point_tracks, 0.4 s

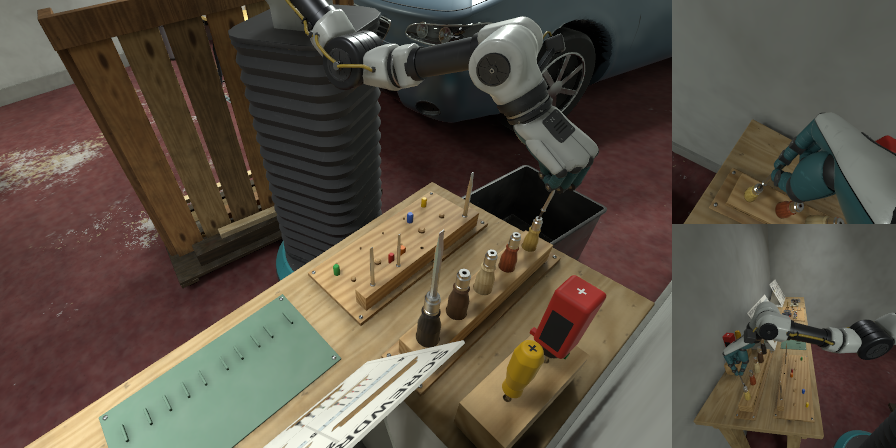R 351 -62 617, 24 61 75, 63 49 -60, 0, tips 15 38 124, 17 52 126, 6 45 64, -10 42 57, -22 41 52. Base. Camera 598, -9 -73 -68
0: (572.7, 123.0, 0.526)
1: (550.3, 181.2, 0.623)
2: (562.6, 186.6, 0.611)
3: (0.015, 0.038, 0.124)
4: (0.017, 0.052, 0.126)
5: (0.006, 0.045, 0.064)
6: (-0.010, 0.042, 0.057)
7: (-0.022, 0.041, 0.052)
base: (0.000, 0.000, 0.000)

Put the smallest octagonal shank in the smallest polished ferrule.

0: (569.6, 125.0, 0.530)
1: (547.9, 182.5, 0.627)
2: (560.0, 187.9, 0.615)
3: (0.017, 0.044, 0.122)
4: (0.018, 0.045, 0.123)
6: (-0.011, 0.042, 0.057)
7: (-0.021, 0.040, 0.053)
